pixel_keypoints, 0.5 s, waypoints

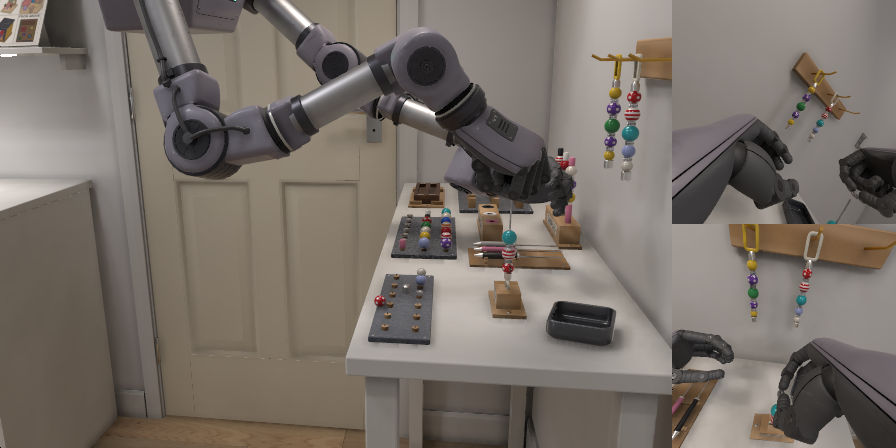R 232 -37 835, 14 76 63, 91 15 -39, 0, tips 16 36 109, 22 55 110, 5 43 68, -11 41 61, -27 39 55. L 301 -49 935, -16 44 -89, -92 25 29, 21, tips 15 -29 125, 22 -65 126, 5 -65 125, -12 -65 122, -32 -65 109. Base. Camera 338, -2 -97 -25

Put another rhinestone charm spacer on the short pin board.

R618355474612471476627474476t501503499i500497498m500500501r500500500l500500500 L691408500687455499712445501t500499500i500500500m500500500r500500500l500500500 B500500500
